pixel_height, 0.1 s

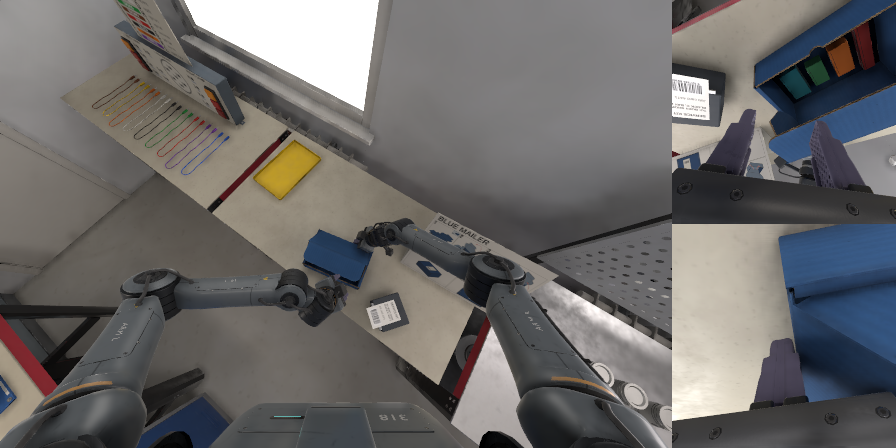R 93 934 277, -37 92 15, -38 0 -92, 0. L 12 773 76, 29 90 32, -41 -19 89, 56. Base. Head 0 69. Camera 1004, 0 93 36, 100 0 0

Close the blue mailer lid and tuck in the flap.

R356241070500500500500 L340283235503516507500
